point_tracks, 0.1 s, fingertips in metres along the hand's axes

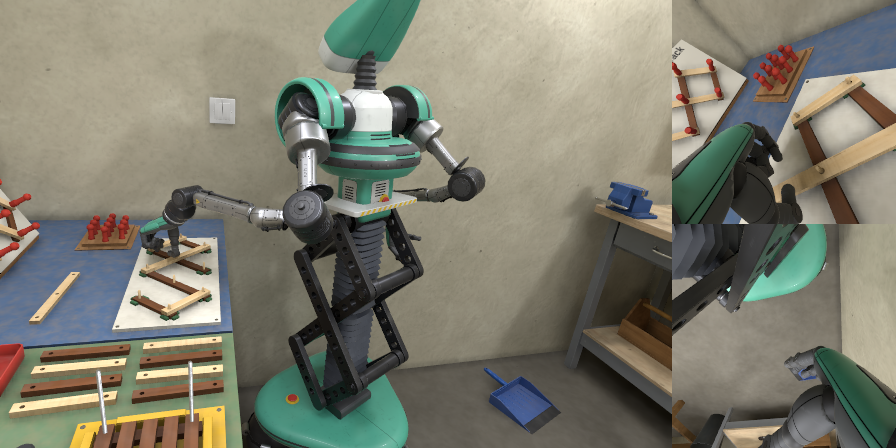R 270 97 1512, 76 51 -39, -27 80 54, 96, tips 15 -12 123, 21 106 124, 4 106 125, -13 107 122, -28 104 102. L -474 86 1168, -11 94 34, 91 24 -35, 18, tips 17 -24 106, 17 -70 108, 7 -43 73, -10 -40 64, -21 -39 58. Base. Camera 557, 9 -94 -34
0: (383.6, 232.6, 1.559)
1: (417.0, 237.5, 1.481)
2: (405.2, 262.5, 1.543)
3 thumb: (0.015, -0.012, 0.123)
4 index: (0.021, 0.106, 0.124)
5 middle: (0.004, 0.106, 0.125)
6 ring: (-0.013, 0.107, 0.122)
7 little: (-0.028, 0.104, 0.102)
10: (161.0, 213.0, 1.127)
11: (167.4, 256.1, 1.161)
12: (156.8, 252.5, 1.174)
13 thumb: (0.017, -0.024, 0.106)
14 index: (0.017, -0.070, 0.108)
15 middle: (0.007, -0.043, 0.073)
16 ring: (-0.010, -0.040, 0.064)
17 little: (-0.021, -0.039, 0.058)
base: (0.000, 0.000, 0.000)

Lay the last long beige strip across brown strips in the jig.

0: (383.5, 232.5, 1.558)
1: (416.8, 237.4, 1.480)
2: (405.1, 262.4, 1.543)
10: (139.8, 216.1, 1.088)
11: (147.7, 260.3, 1.124)
12: (135.8, 257.2, 1.133)
13 thumb: (0.017, -0.023, 0.106)
14 index: (0.017, -0.069, 0.108)
16 ring: (-0.010, -0.040, 0.065)
17 little: (-0.021, -0.039, 0.059)
